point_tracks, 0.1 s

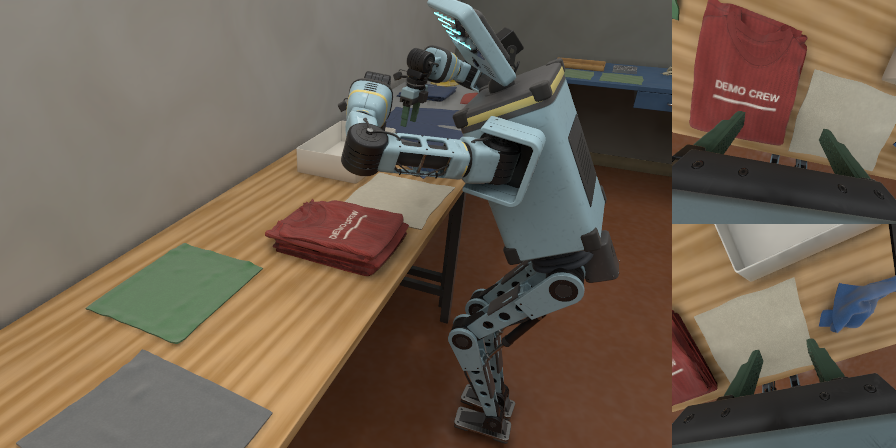R 254 -362 1857, -12 84 52, 56 -38 73, 62. L 83 -205 1568, -13 84 53, 41 -44 80, 104. Base. Camera 813, 0 -88 -47
0: (414.5, 85.9, 1.794)
1: (402.3, 122.3, 1.827)
2: (413.1, 116.8, 1.887)
10: (369.9, 115.1, 1.505)
11: (370.6, 146.7, 1.618)
12: (355.1, 160.8, 1.519)
base: (0.000, 0.000, 0.000)

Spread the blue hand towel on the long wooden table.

0: (414.6, 85.9, 1.794)
1: (402.4, 122.3, 1.827)
2: (413.2, 116.8, 1.887)
10: (370.1, 115.1, 1.505)
11: (370.7, 146.7, 1.618)
12: (355.2, 160.8, 1.519)
base: (-0.004, -0.035, -0.004)
